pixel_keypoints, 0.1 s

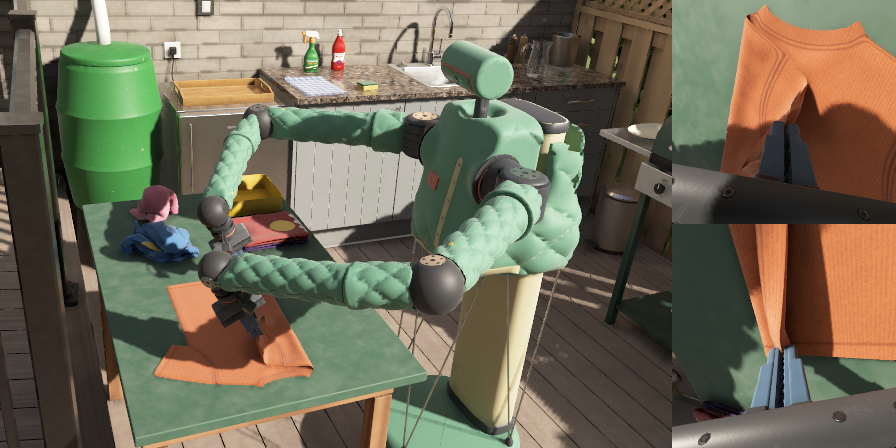R -266 122 2024, 34 75 56, -85 51 -17, 4. L -195 259 1680, 34 75 57, -84 51 -17, 3. Base. Camera 1856, 7 -90 -44

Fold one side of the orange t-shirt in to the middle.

R388521501409564501405567502 L392625505412676505418670505 B500500500
